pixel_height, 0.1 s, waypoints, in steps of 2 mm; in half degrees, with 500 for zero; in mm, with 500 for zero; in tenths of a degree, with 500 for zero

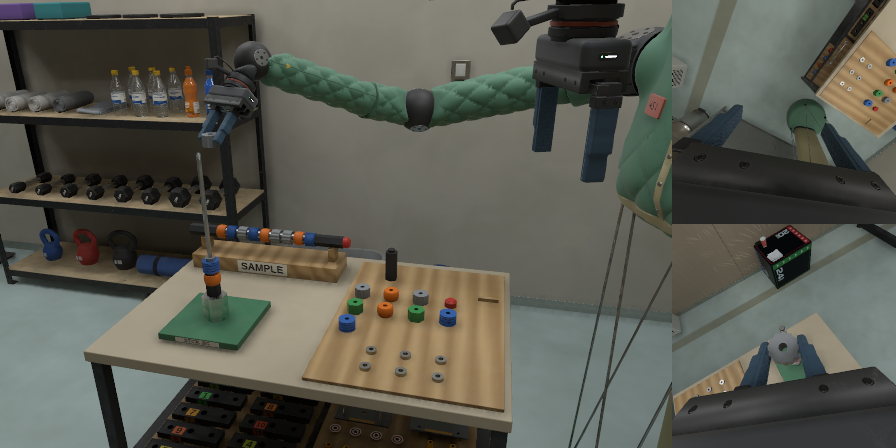R -279 272 1208, -41 71 -58, -81 0 58, 37. L 245 160 589, 0 100 0, -7 0 100, 110. Base. Camera 1503, -1 37 93, 100 2 0

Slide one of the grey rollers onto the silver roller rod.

R198140614500500500489 L565153672 B500500500
